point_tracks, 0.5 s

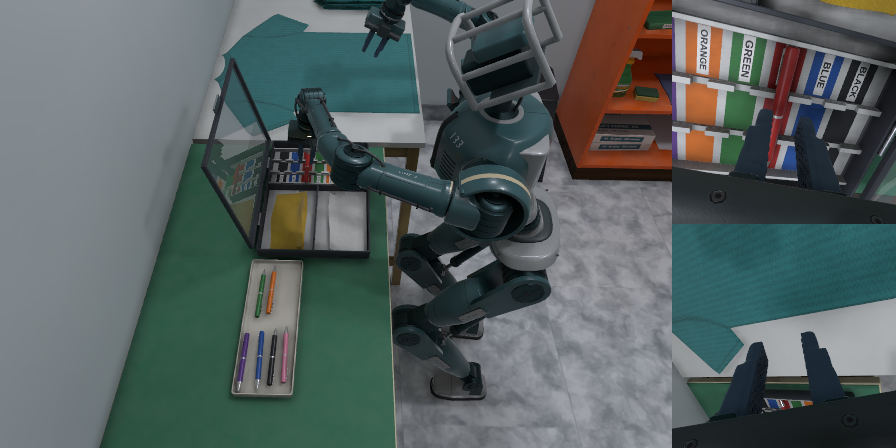R 107 -530 1724, -38 56 73, 92 34 21, 30. L -86 -187 1623, -11 65 75, -99 -9 -6, 20. Base. Camera 1148, 0 -66 -75
0: (387.8, 16.2, 1.636)
1: (362.7, 45.7, 1.719)
2: (377.4, 52.3, 1.729)
10: (308.3, 125.4, 1.533)
11: (298.2, 157.2, 1.622)
12: (312.2, 158.6, 1.625)
base: (0.000, 0.000, 0.000)

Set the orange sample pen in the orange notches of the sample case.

0: (387.8, 16.2, 1.636)
1: (362.7, 45.7, 1.718)
2: (377.4, 52.3, 1.729)
10: (298.6, 154.4, 1.434)
11: (288.5, 186.6, 1.523)
12: (303.5, 188.1, 1.526)
